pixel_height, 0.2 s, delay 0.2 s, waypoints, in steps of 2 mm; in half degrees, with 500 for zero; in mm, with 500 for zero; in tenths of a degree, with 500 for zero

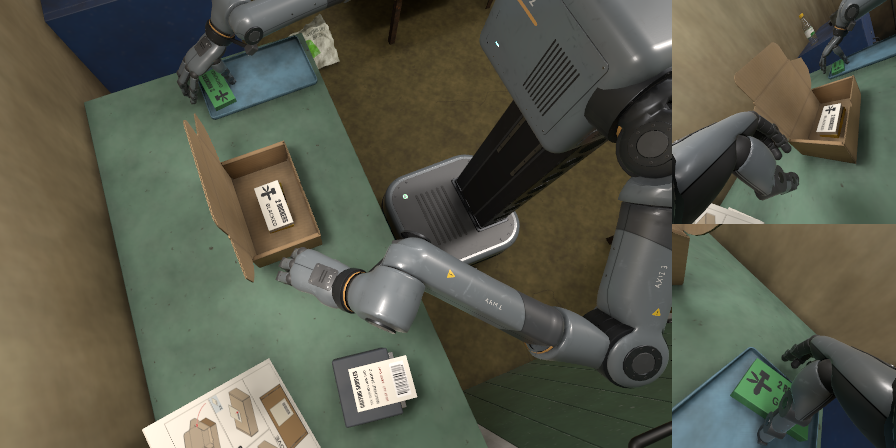R -327 833 620, -8 100 -4, -86 -9 -49, 95, tips 17 -9 123, 29 103 125, 6 103 124, -18 102 121. L -52 692 123, -16 98 7, 90 18 -40, 30, tips 17 -24 124, 26 -70 125, 6 -70 125, -15 -70 121. Base. Camera 1657, -1 96 29, 100 1 0

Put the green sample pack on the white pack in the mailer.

R220082412498501502501t500500500i500500500m500500500r500501500 L310270483500500500501t500500500i500500500m500500500r500500500 B501500500
